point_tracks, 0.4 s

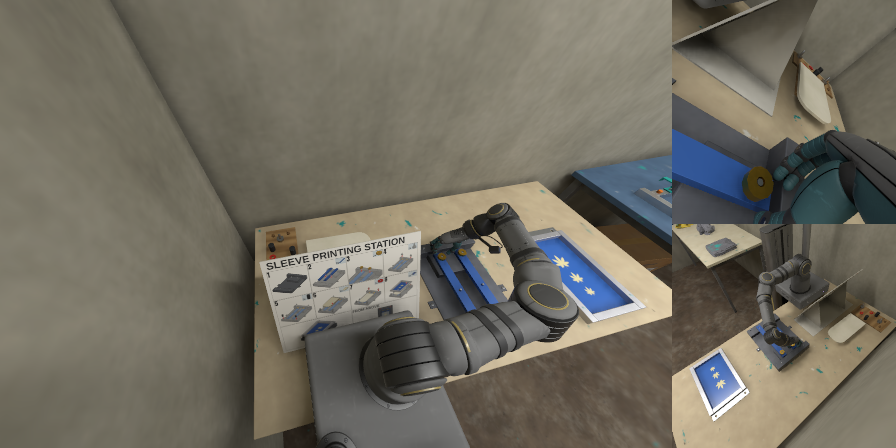R 377 97 797, 0 64 77, -99 -11 9, 32, tips 13 17 104, 18 62 105, 4 62 105. Base. Camera 735, 0 -64 -77
0: (454.9, 229.4, 0.705)
1: (448.6, 251.3, 0.795)
2: (433.5, 249.5, 0.799)
3: (0.013, 0.017, 0.104)
4: (0.018, 0.062, 0.105)
5: (0.004, 0.062, 0.105)
base: (0.000, 0.000, 0.000)

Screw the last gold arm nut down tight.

0: (454.8, 234.3, 0.698)
1: (448.3, 255.7, 0.788)
2: (433.2, 253.9, 0.792)
3: (0.013, 0.018, 0.105)
4: (0.018, 0.061, 0.105)
5: (0.004, 0.061, 0.105)
